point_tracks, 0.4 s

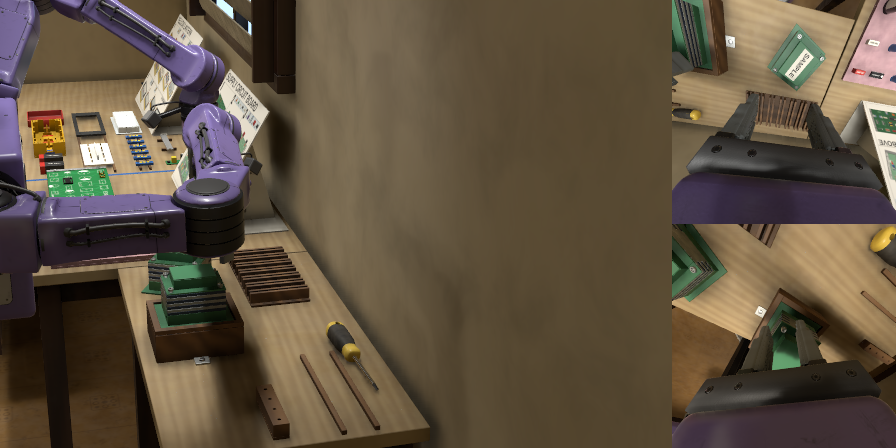R -201 47 1811, -1 94 34, 85 19 -49, 34. L -244 -70 1953, -2 94 35, -28 -34 90, 68. Base. Camera 1591, 2 -94 -35
0: (212.7, 182.9, 1.770)
1: (202.1, 248.0, 1.824)
2: (227.9, 254.4, 1.798)
10: (198.0, 119.7, 1.911)
11: (195.8, 176.9, 1.992)
12: (203.7, 191.9, 1.913)
base: (0.000, 0.000, 0.000)

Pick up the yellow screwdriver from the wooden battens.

0: (233.9, 177.4, 1.746)
1: (235.4, 240.7, 1.813)
2: (236.9, 252.6, 1.763)
10: (197.9, 119.7, 1.911)
11: (195.6, 176.9, 1.992)
12: (203.6, 191.8, 1.913)
